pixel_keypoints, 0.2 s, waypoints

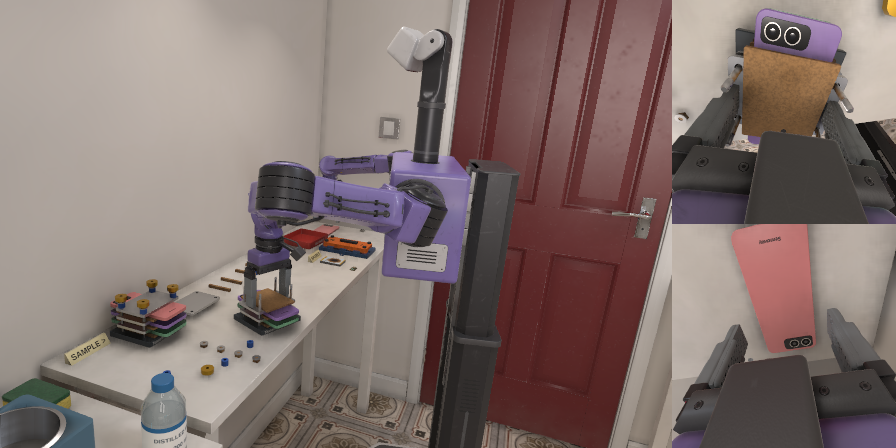R -37 -26 1990, -6 96 27, -93 -15 33, 89. L -167 176 1191, -6 96 27, 69 -15 71, 93. Base. Camera 566, 6 -96 -27

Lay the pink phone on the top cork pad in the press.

R492446500 L433526496 B500500500
